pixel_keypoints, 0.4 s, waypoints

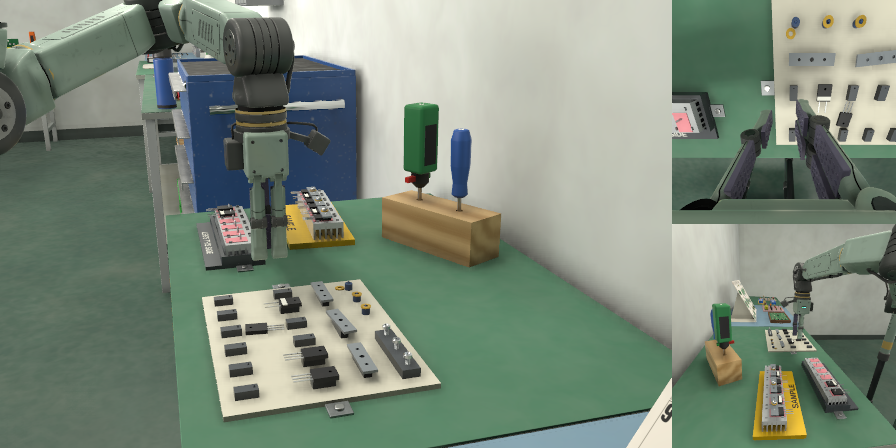R -91 21 890, 1 95 31, 24 29 -92, 27. Base. Camera 1130, -1 -95 -30

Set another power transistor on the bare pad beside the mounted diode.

R462433310462581322470605312
